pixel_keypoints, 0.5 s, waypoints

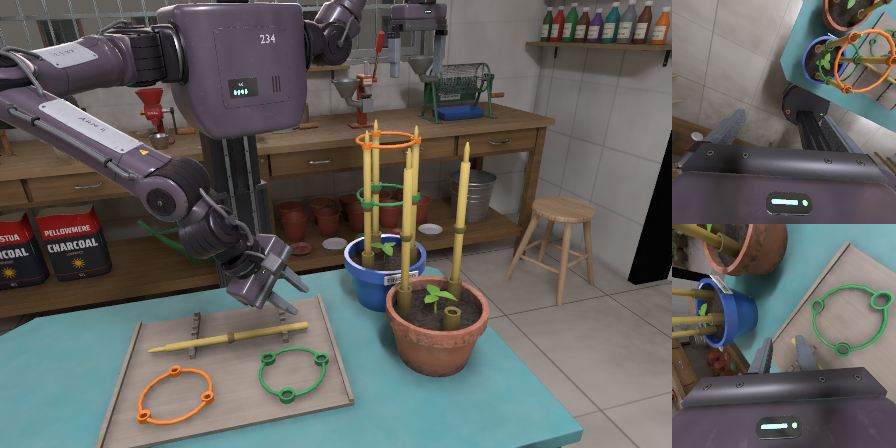R -71 129 743, 54 57 62, -41 82 -40, 32. L 169 -324 889, 4 91 42, -83 26 -49, 110. Base. Camera 1324, -4 -91 -42

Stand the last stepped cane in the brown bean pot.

R393556552434608543431639515 L582172500556272500601264500 B500500500
